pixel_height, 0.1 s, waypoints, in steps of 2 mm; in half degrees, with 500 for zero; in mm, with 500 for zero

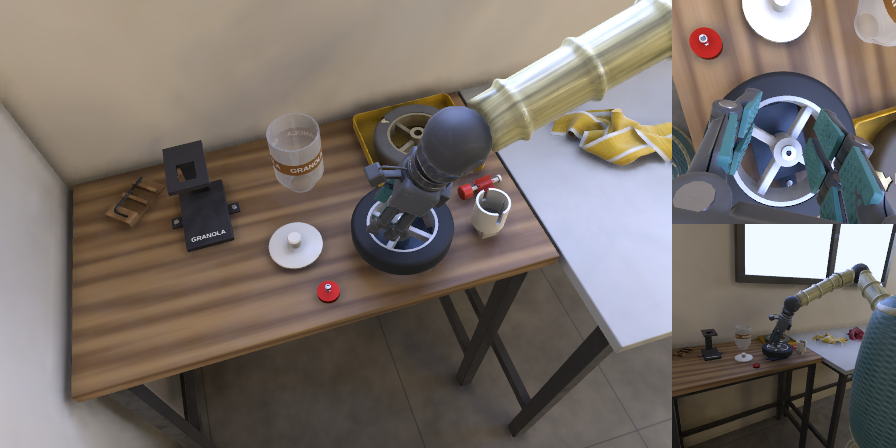R 47 699 496, -34 92 18, 25 -10 96, 52. Camera 1612, -5 82 56, 100 6 0

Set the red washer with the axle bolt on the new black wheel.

R369225456508450480501
